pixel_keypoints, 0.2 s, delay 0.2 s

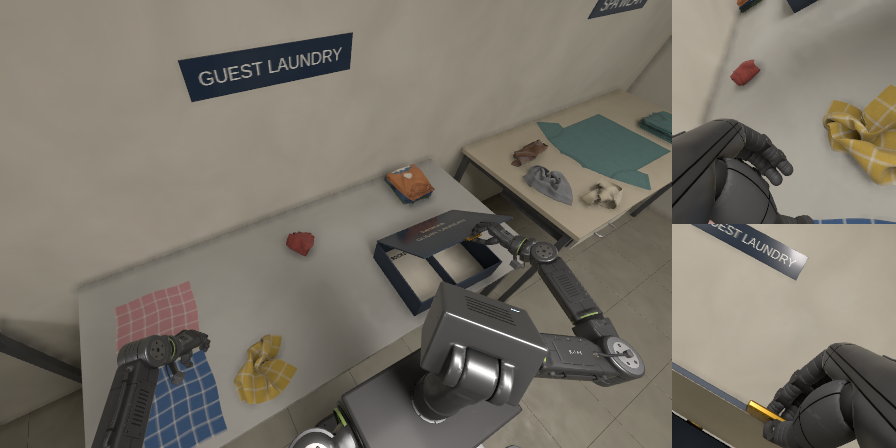R 465 44 1028, -56 20 80, -35 -94 -1, 3, tips 12 31 104, 17 45 105, 3 48 104, -11 54 102, -23 46 92. L -376 358 827, -12 74 66, -43 56 -71, 36, tips 13 -15 104, 17 -64 105, 3 -64 105, -11 -64 102, -23 -65 92. Base. Camera 1116, 5 -64 -77

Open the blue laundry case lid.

R668489494634506496633501496t502509497i500494498m500500500r500500500l500500500 L353662500352710497370680504t500501500m500500500r500501500l500500500 B500500500
